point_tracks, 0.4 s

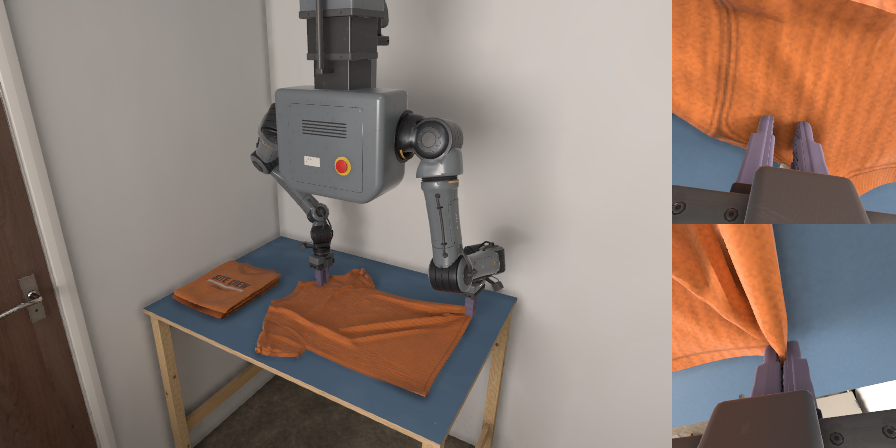R 455 295 1528, 2 93 36, 62 -29 72, 7. L -55 230 1814, 1 93 36, -68 27 -68, 20. Base. Camera 892, -1 -93 -37
0: (472.6, 278.7, 1.485)
1: (467.7, 311.9, 1.518)
2: (470.9, 308.4, 1.538)
10: (320.7, 253.1, 1.770)
11: (317.8, 282.0, 1.800)
12: (324.9, 278.4, 1.828)
base: (0.000, 0.000, 0.000)

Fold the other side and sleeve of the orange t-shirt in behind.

0: (476.9, 281.2, 1.498)
1: (472.1, 314.2, 1.531)
2: (474.6, 310.4, 1.552)
10: (320.7, 253.8, 1.771)
11: (317.8, 282.6, 1.801)
12: (324.9, 279.0, 1.829)
